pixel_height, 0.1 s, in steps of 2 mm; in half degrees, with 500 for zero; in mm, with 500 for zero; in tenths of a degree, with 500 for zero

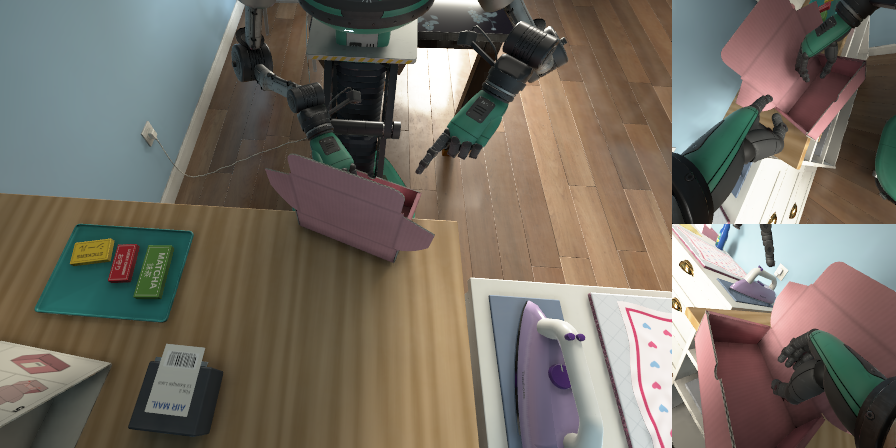R 15 651 431, 18 92 -35, 39 -39 -83, 29, tips 15 25 124, 21 69 126, 4 68 125, -12 69 122, -28 71 110. L 229 562 468, 2 100 4, 71 -4 70, 0, tips 32 -83 88, 27 -143 97, 5 -40 64, -10 -38 59, -21 -38 54. Base. Camera 1551, -2 88 47, 100 2 0

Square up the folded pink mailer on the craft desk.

R343191448501517501501t500500500i500501500m500500500r500500500l501500501 L451151495t500500500i500500500m500500500r500500500l501500500
